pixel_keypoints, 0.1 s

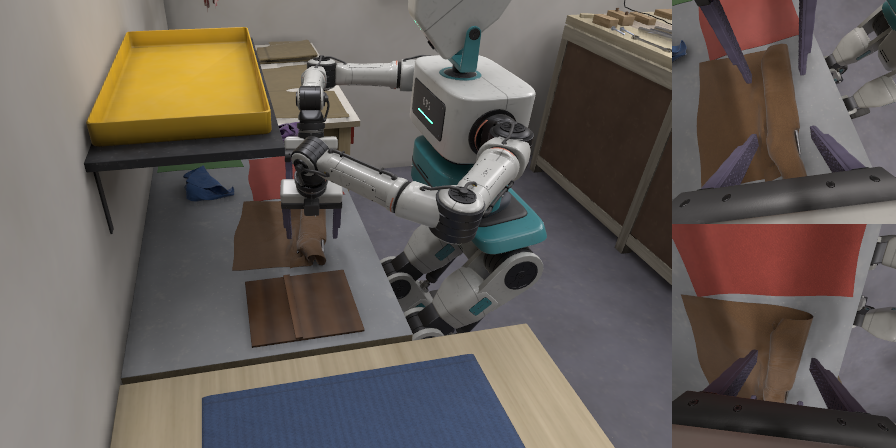R -61 -53 1343, 0 97 24, 100 -1 3, 96. L -56 19 1236, -3 58 81, 100 -1 4, 96. Base. Camera 756, 1 -83 -56

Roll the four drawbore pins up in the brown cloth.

R475403505453474505498473505 L475471506500517506451518506 B500500500
